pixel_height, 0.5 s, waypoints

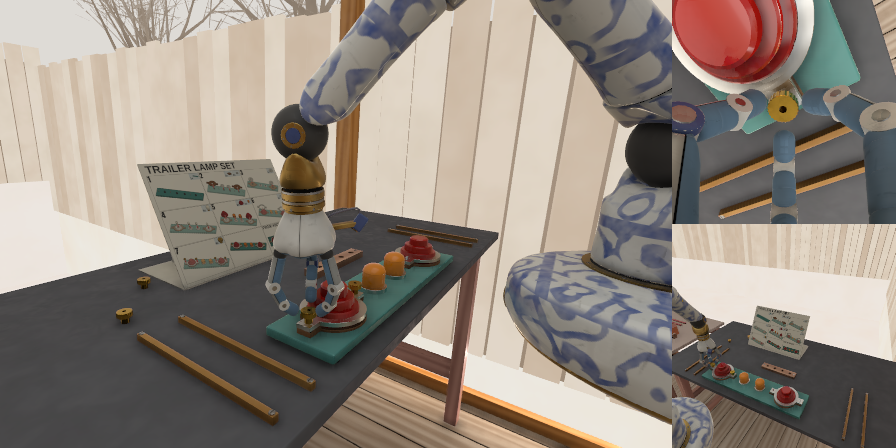R -34 246 504, 5 99 9, -9 9 -99, 31, tips 0 -23 146, 21 11 146, -20 12 146. Base. Camera 319, 1 23 97, 100 -3 0

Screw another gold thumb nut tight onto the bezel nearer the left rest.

R308306064493363489489t500507500i493497500m506496500 B500500500
